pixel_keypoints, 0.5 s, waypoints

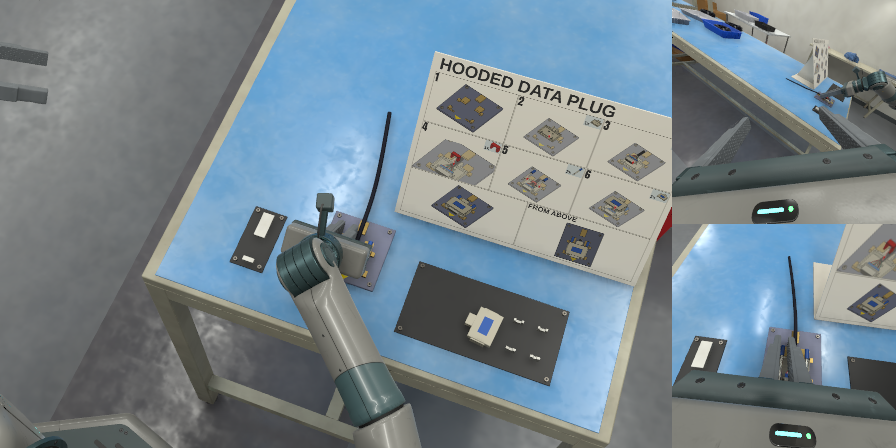R 17 11 1487, 22 -20 95, 94 31 -16, 12. L -483 -242 1436, 92 10 38, 25 57 -78, 128. Base. Camera 2102, 1 -46 -89

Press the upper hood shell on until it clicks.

R499524485503499486521506487 L134259500205309500206249500 B500500500
